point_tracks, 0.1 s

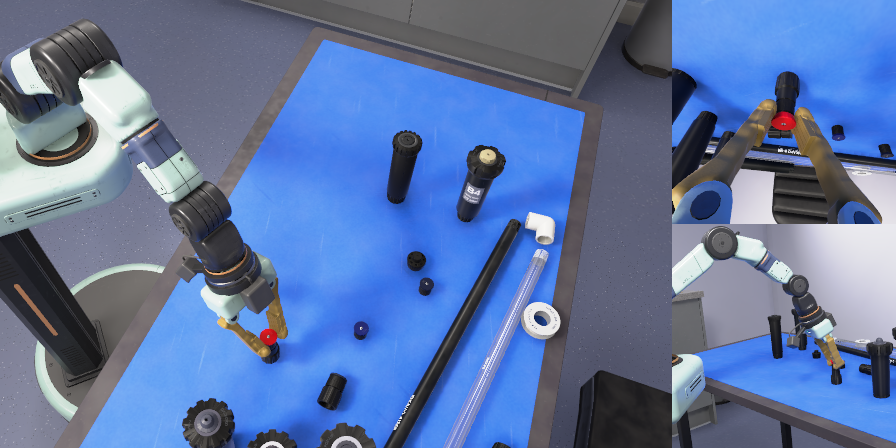R -92 152 821, 27 74 62, 66 -61 45, 18. Camera 828, 5 -56 -82
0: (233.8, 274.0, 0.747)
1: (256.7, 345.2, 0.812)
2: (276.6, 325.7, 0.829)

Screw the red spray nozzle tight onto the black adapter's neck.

0: (235.4, 280.0, 0.758)
1: (262.4, 345.0, 0.828)
2: (272.7, 334.9, 0.836)
